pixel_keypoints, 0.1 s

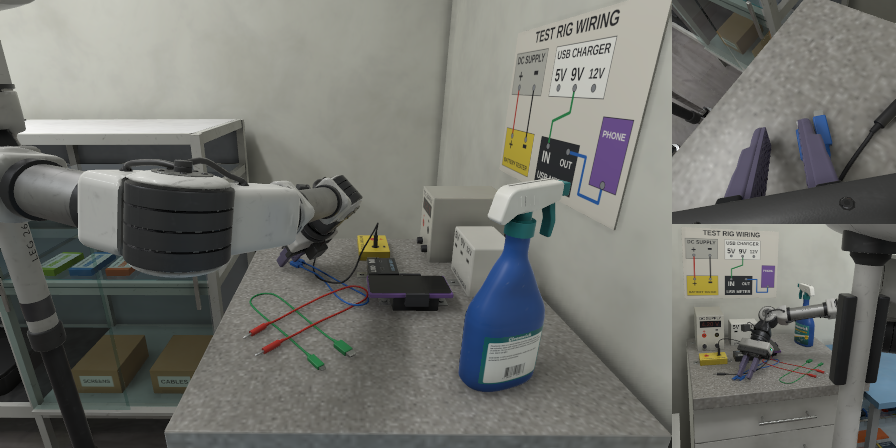R -102 74 838, -48 53 70, 70 -24 67, 26. Base. Camera 373, 0 -94 -34

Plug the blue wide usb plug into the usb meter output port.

R475507498442556495460546500 B500500500
